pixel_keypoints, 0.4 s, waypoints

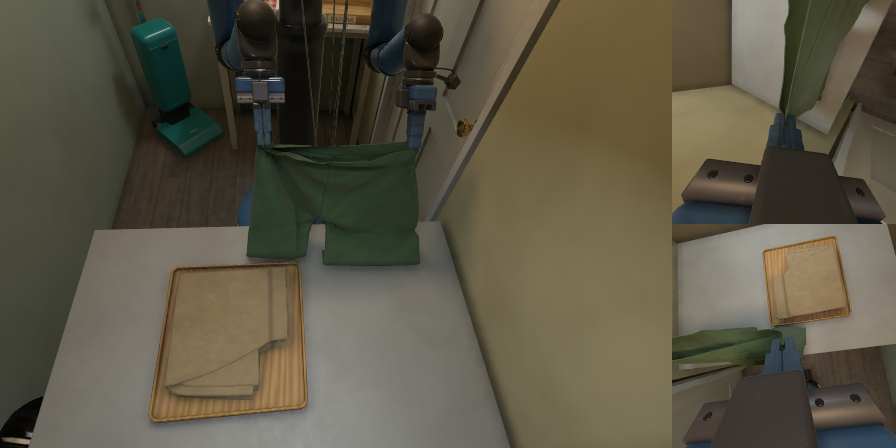R -154 -182 801, 0 93 36, -99 6 -16, 5. L 178 -186 856, -2 93 36, -17 -36 92, 3. Base. Camera 937, 10 -56 -82

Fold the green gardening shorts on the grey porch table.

R424282500431371500423372501 L581295501575377498578378505 B411500502
